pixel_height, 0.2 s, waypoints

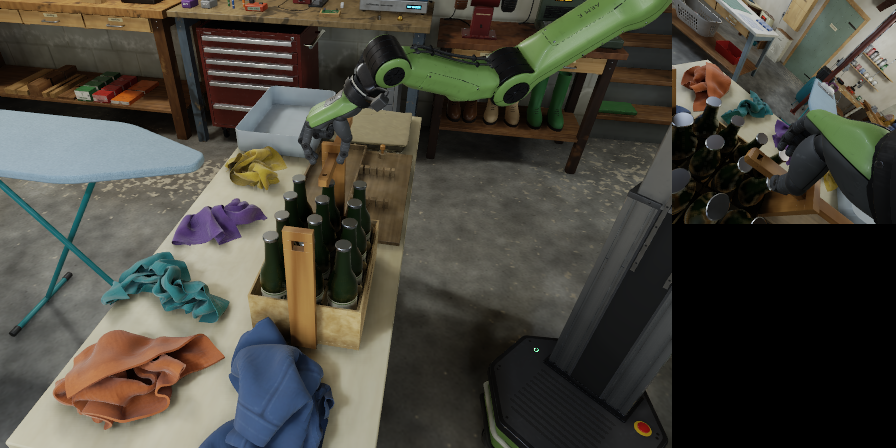R -15 456 805, 1 100 7, -99 0 16, 38, tips 15 20 124, 24 73 126, 7 73 126, -10 40 66. Base. Camera 773, 0 61 79, 100 -1 0

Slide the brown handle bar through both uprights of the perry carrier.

R326155314502501499501t501501501i500500500m500500500r500500499 B500500500
